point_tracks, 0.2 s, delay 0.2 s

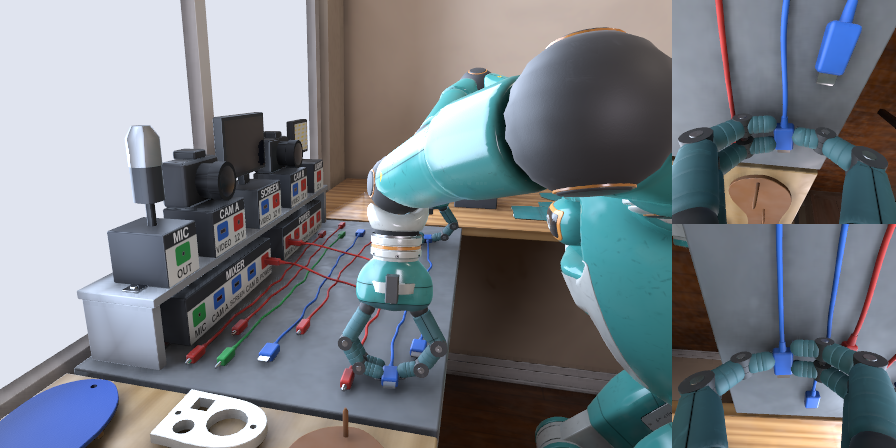R 206 40 1109, 5 89 45, -99 -1 13, 14, tips 0 -17 128, 12 14 130, -12 14 130. L 66 186 596, -3 100 9, 98 5 -19, 14, tips 0 16 129, 12 -15 130, -12 -15 130. Base. Camera 346, -1 -96 -27
0: (428.1, 191.8, 1.055)
1: (433.8, 240.8, 1.107)
2: (418.5, 240.6, 1.111)
3: (0.000, -0.017, 0.128)
4: (0.012, 0.014, 0.130)
5: (-0.012, 0.014, 0.130)
10: (393.6, 279.0, 0.585)
11: (403.4, 377.8, 0.592)
12: (375.2, 374.7, 0.599)
13: (0.000, 0.016, 0.129)
14: (0.012, -0.015, 0.130)
15: (-0.012, -0.015, 0.130)
base: (0.000, 0.000, 0.000)

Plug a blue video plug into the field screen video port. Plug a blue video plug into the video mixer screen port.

0: (428.8, 180.4, 1.048)
1: (431.2, 230.2, 1.100)
2: (422.2, 230.1, 1.103)
3: (0.000, 0.003, 0.116)
4: (0.012, -0.003, 0.119)
5: (-0.012, -0.004, 0.120)
10: (394.3, 259.0, 0.578)
11: (398.2, 358.6, 0.587)
12: (381.3, 356.9, 0.591)
13: (0.000, -0.004, 0.115)
14: (0.012, 0.003, 0.120)
15: (-0.012, 0.003, 0.119)
